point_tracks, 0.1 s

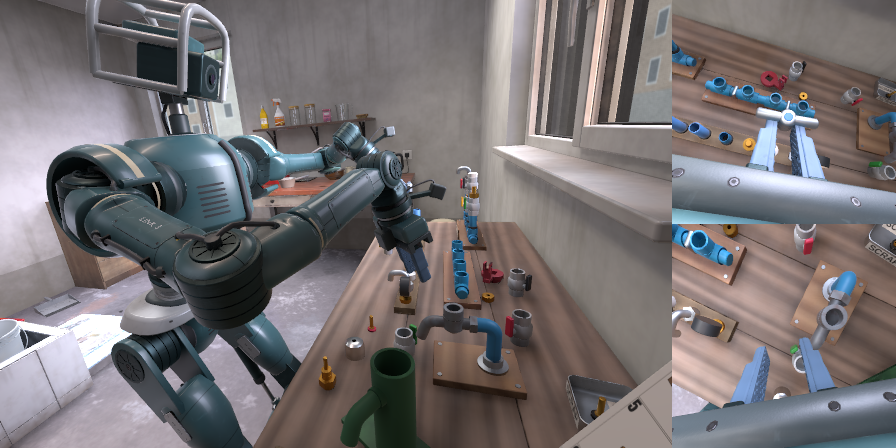R 155 88 591, 40 84 36, 34 23 -91, 34. L 185 -94 831, 75 66 2, -24 30 -92, 16. Base. Camera 1222, -9 -96 -28
0: (395.2, 216.0, 0.547)
1: (408.0, 264.3, 0.616)
2: (424.6, 274.7, 0.566)
10: (370.5, 158.2, 0.829)
11: (403.5, 189.3, 0.815)
12: (404.0, 186.7, 0.848)
base: (0.000, 0.000, 0.000)

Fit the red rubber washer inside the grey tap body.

0: (396.2, 214.0, 0.560)
1: (408.2, 261.6, 0.628)
2: (424.9, 271.4, 0.579)
10: (370.4, 158.2, 0.830)
11: (403.6, 188.7, 0.822)
12: (403.9, 187.2, 0.841)
base: (0.000, -0.002, -0.019)
